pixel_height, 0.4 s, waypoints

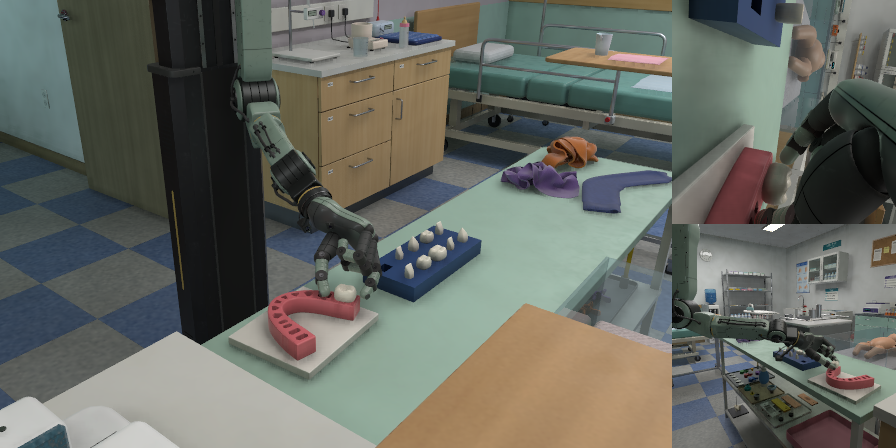R 17 542 933, -11 55 -83, 98 -6 -17, 31, tips 19 21 149, 20 90 150, 8 53 81, -13 49 73. Camera 605, 0 41 91, 100 0 0

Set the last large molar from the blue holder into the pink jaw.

R349268098501501499501t501501500i500501500m500499508r500499506
